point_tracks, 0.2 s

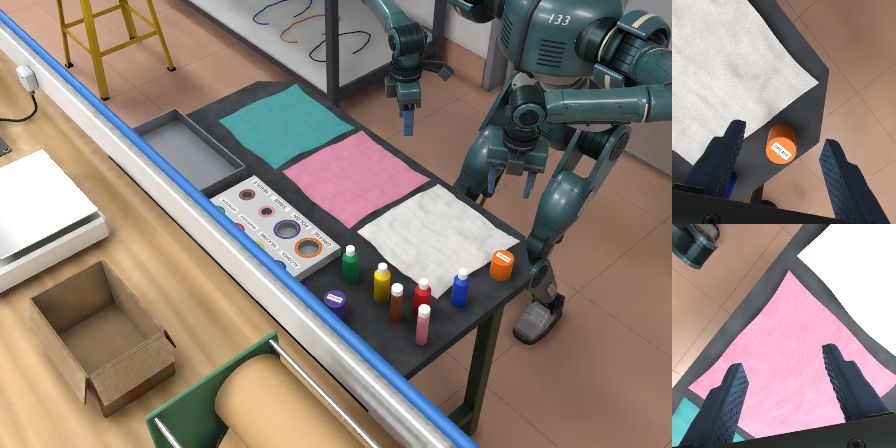R 157 -230 1713, 5 71 70, 8 70 -71, 59. L 347 -71 1534, 1 68 73, 97 17 -16, 59. Base. Camera 1212, -1 -71 -71
0: (405.5, 74.8, 1.629)
1: (402.3, 109.7, 1.741)
2: (407.5, 131.0, 1.684)
10: (518.2, 142.4, 1.446)
11: (528.2, 190.7, 1.528)
12: (488.2, 184.5, 1.541)
base: (0.000, 0.000, 0.000)

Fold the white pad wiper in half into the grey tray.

0: (405.1, 84.5, 1.629)
1: (404.1, 119.6, 1.739)
2: (404.9, 140.2, 1.685)
10: (513.3, 151.5, 1.454)
11: (522.5, 197.2, 1.539)
12: (484.4, 194.6, 1.545)
